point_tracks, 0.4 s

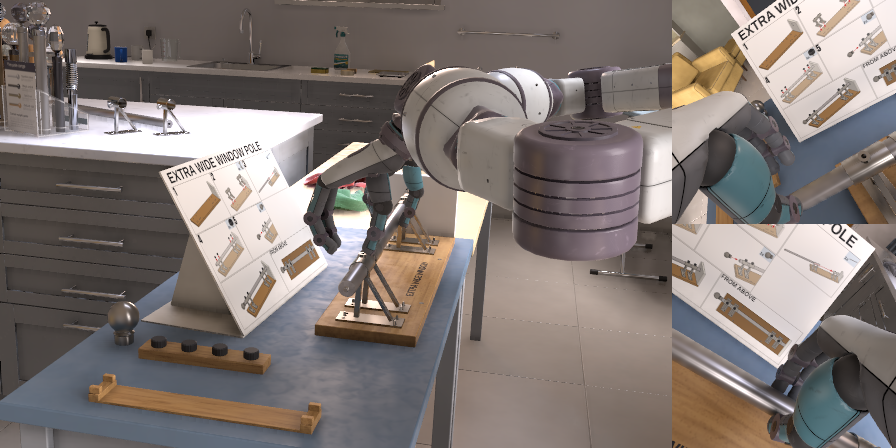R 114 -13 1704, -3 97 26, -97 -9 22, 22, tips 21 36 153, 33 78 155, 9 78 154. L 23 26 1308, -3 97 25, 97 9 -22, 36, tips 21 -30 153, 33 -86 154, 9 -86 155. Base. Camera 533, 3 -97 -26
0: (394.4, 157.6, 1.673)
1: (401.9, 217.3, 1.700)
2: (381.5, 215.6, 1.709)
3: (0.021, 0.036, 0.153)
4: (0.033, 0.078, 0.155)
5: (0.009, 0.078, 0.154)
10: (352.5, 163.2, 1.277)
11: (367.7, 241.5, 1.301)
12: (332.3, 238.3, 1.314)
13: (0.021, -0.030, 0.153)
14: (0.033, -0.086, 0.154)
15: (0.009, -0.086, 0.155)
base: (0.000, 0.000, 0.000)

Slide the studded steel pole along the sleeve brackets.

0: (398.8, 153.1, 1.724)
1: (402.5, 210.9, 1.752)
2: (389.7, 209.9, 1.757)
3: (0.024, 0.060, 0.145)
4: (0.032, 0.065, 0.151)
5: (0.008, 0.066, 0.150)
10: (352.8, 163.2, 1.278)
11: (368.0, 241.5, 1.302)
12: (332.5, 238.2, 1.314)
14: (0.034, -0.086, 0.154)
15: (0.009, -0.087, 0.154)
